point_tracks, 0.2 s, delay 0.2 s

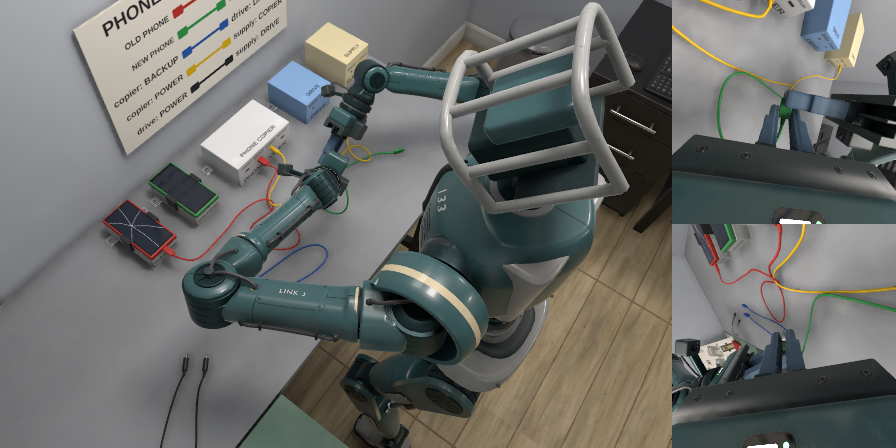R -23 -143 1252, -48 83 29, 38 -10 92, 8. L -10 -122 1244, 10 -28 96, 48 -83 -29, 16. Base. Camera 1122, 5 -52 -85
0: (350.3, 111.9, 1.217)
1: (322.1, 159.3, 1.239)
2: (327.0, 159.3, 1.264)
10: (324.2, 179.3, 1.129)
11: (334.5, 161.6, 1.238)
12: (326.9, 175.2, 1.249)
base: (0.000, 0.000, 0.000)

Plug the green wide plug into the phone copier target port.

0: (350.0, 111.9, 1.217)
1: (320.9, 159.4, 1.233)
2: (328.0, 159.4, 1.270)
10: (324.2, 179.4, 1.129)
11: (332.9, 164.5, 1.241)
12: (328.5, 172.3, 1.247)
